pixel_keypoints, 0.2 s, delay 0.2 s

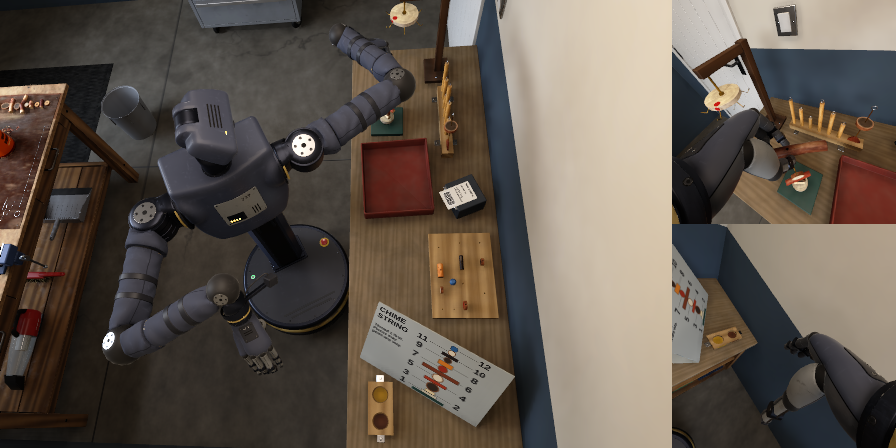R -167 297 1163, 11 38 92, 43 82 -39, 96, tips 15 -12 123, 21 106 124, 4 106 125, -13 107 122, -28 104 102. L 173 -546 1636, 39 62 68, -72 67 -19, 6, tips 16 -32 124, 16 -60 125, 7 -45 62, -10 -43 56, -22 -42 51. Camera 2424, -12 -38 -92

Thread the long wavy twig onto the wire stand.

R420664500 L537224505547270506550267504t500492498i501507498m500500501r499500501l501500500
